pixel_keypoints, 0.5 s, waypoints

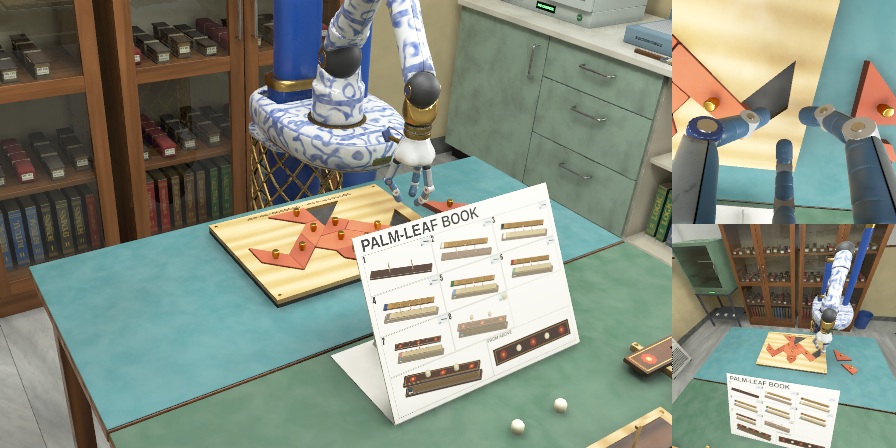R 166 -63 1671, -6 86 51, 98 -4 18, 33, tips 0 -24 146, 21 13 147, -21 13 146. Base. Camera 849, 4 -87 -50

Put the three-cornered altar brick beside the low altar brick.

R621373550607446543622440550t500500500i500500500m500500500 B500500500
